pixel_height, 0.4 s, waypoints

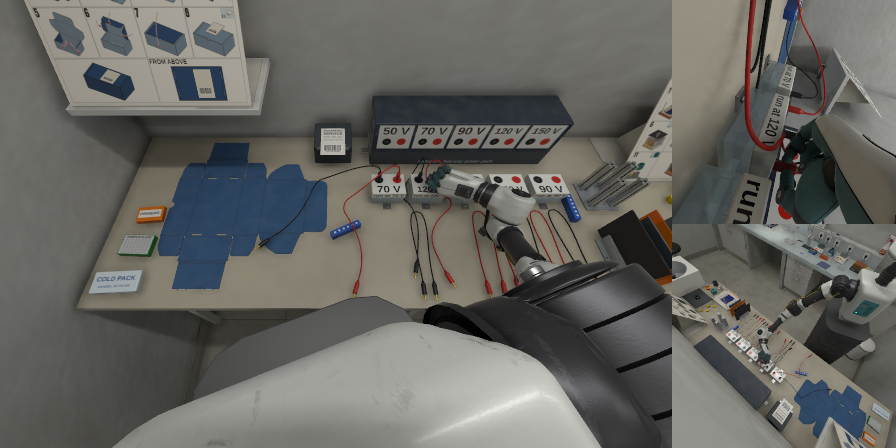R 297 645 537, -17 37 92, -98 -13 -13, 0, tips 13 38 105, 18 57 108, 7 45 63, -10 42 56, -22 42 51. Base. Head -20 60. Camera 715, 0 87 49, 100 0 0

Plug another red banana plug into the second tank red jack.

R435176057500500500501t509526479i507472476m500500500r500501500l501500500 B500500500
